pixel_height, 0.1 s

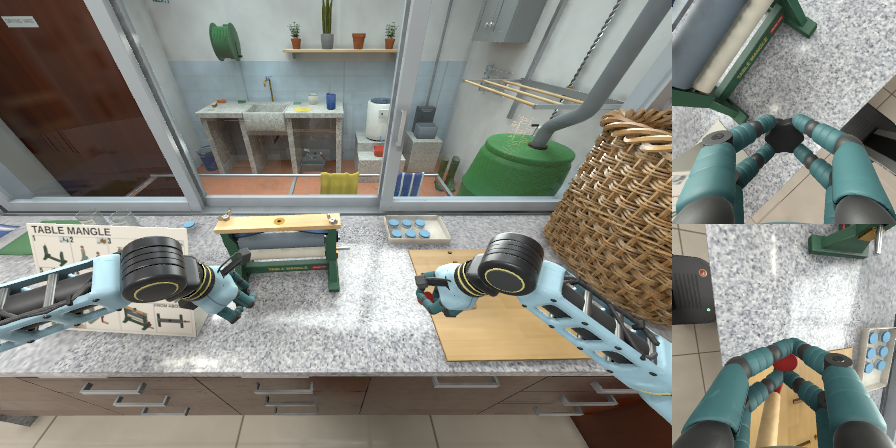R 211 455 279, -17 93 32, 0 -33 95, 0, tips 20 3 126, 19 10 132, -19 3 129, -19 -5 129. L -209 441 273, 15 91 38, 66 19 -73, 16, tips 19 16 130, 19 -16 130, -19 -17 131, -19 18 131. Base. Camera 633, 0 65 76, 100 0 0

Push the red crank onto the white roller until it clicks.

R439302151489499491500t498523483i500455458m500462464r500538465 L240296192500500500485t498471485i503543465m503547462r503453462 B500500500
